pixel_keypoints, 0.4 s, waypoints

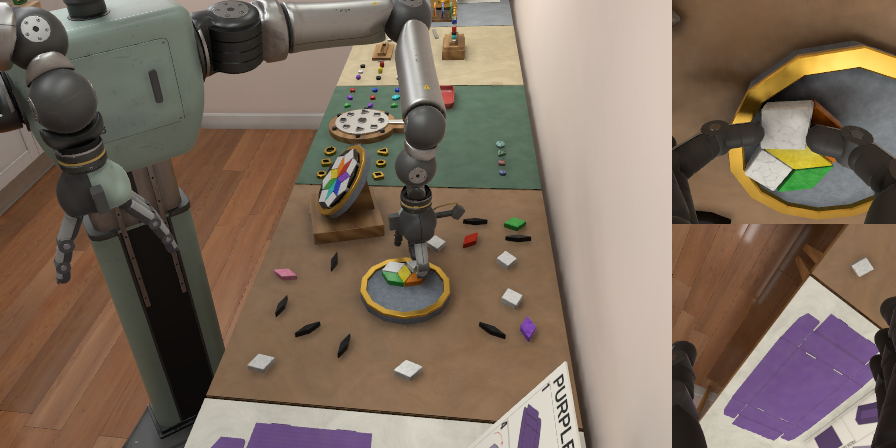R -312 42 898, 8 82 57, 86 -34 37, 126, tips 0 -75 145, 23 74 147, 0 74 147, -23 74 147. L 165 85 1288, 8 82 57, 11 56 -82, 27, tips 0 24 129, 23 -86 141, 0 -21 131, -23 -88 140. Base. Camera 851, -8 -82 -57

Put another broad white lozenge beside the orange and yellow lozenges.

R256435500229571500330516500 L579489501581568506578554497t500498499i500500500m500505498r500500500 B500500500
